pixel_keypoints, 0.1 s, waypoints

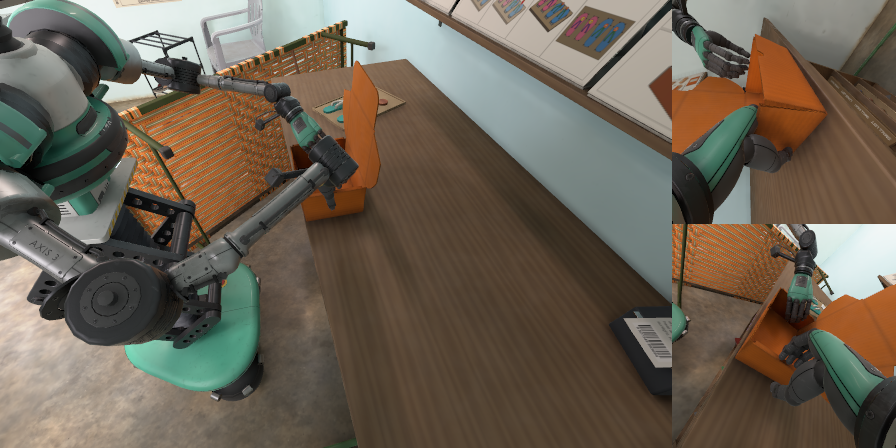R -15 -64 689, 11 58 81, -17 -79 59, 39, tips 15 20 124, 21 74 126, 4 74 125, -12 73 121, -27 75 109. L -39 -202 907, 59 48 65, -23 -67 71, 10, tips 14 -39 123, 21 -63 125, 4 -64 124, -12 -64 121, -28 -65 109. Base. Camera 1369, -4 -66 -75

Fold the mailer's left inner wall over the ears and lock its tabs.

R486403515496477507491446514t500500500i500500500m501502502l500500500 L462366512486403508488408515t501498500i500501500m500500500r500500500l500500500 B500500500
